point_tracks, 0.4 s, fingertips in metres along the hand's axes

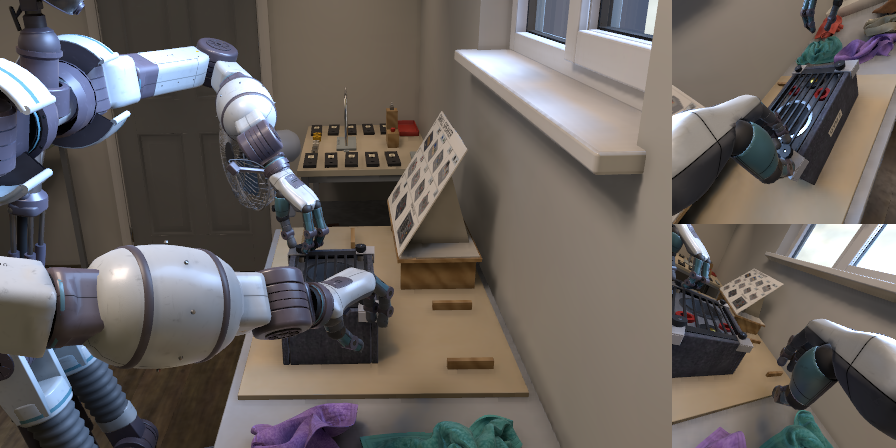R 50 175 1063, 34 69 64, 58 -69 43, 36, tips 21 29 153, 34 86 155, 9 86 154. L -82 44 1478, 5 94 35, -82 -16 54, 28, tips 21 -33 153, 34 -82 155, 9 -82 154. Base. Camera 1588, -3 -93 -37
0: (340.6, 282.6, 0.986)
1: (355.3, 341.0, 1.051)
2: (374.4, 315.3, 1.075)
3 thumb: (0.021, 0.029, 0.153)
4 index: (0.034, 0.086, 0.155)
5 middle: (0.009, 0.086, 0.154)
10: (295.9, 192.5, 1.436)
11: (291.3, 240.1, 1.491)
12: (307.8, 243.8, 1.465)
13 thumb: (0.021, -0.033, 0.153)
14 index: (0.034, -0.082, 0.155)
15 middle: (0.009, -0.082, 0.154)
base: (0.000, 0.000, 0.000)

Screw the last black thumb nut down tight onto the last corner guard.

0: (340.8, 282.8, 0.986)
1: (355.4, 341.2, 1.051)
2: (374.6, 315.4, 1.075)
4 index: (0.034, 0.087, 0.155)
5 middle: (0.009, 0.087, 0.155)
10: (295.7, 195.1, 1.437)
11: (291.1, 242.8, 1.491)
12: (308.4, 245.9, 1.467)
13 thumb: (0.021, -0.034, 0.153)
14 index: (0.034, -0.081, 0.155)
